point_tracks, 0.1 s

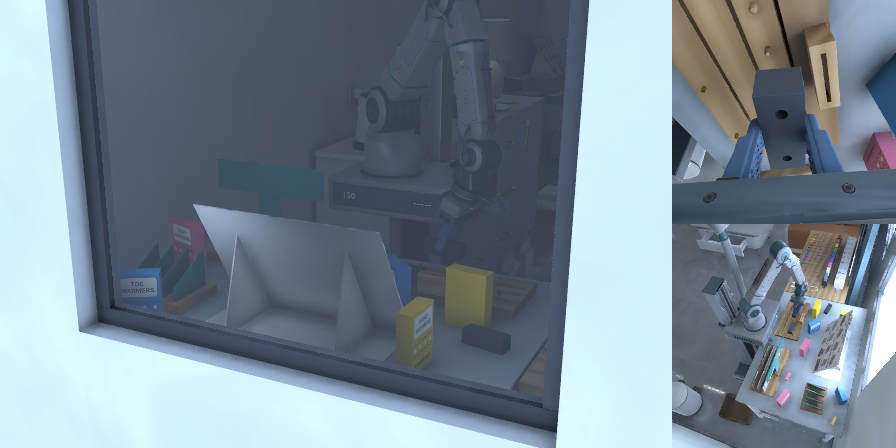R 246 43 1920, -27 84 48, -62 23 -75, 33. Base. Camera 1507, -1 -96 -29
0: (463.0, 196.8, 1.862)
1: (450.9, 239.5, 1.940)
2: (438.5, 245.4, 1.900)
base: (0.000, 0.000, 0.000)

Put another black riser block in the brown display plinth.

0: (463.3, 214.6, 1.889)
1: (447.7, 257.0, 1.960)
2: (440.1, 262.8, 1.922)
base: (0.000, 0.000, 0.001)
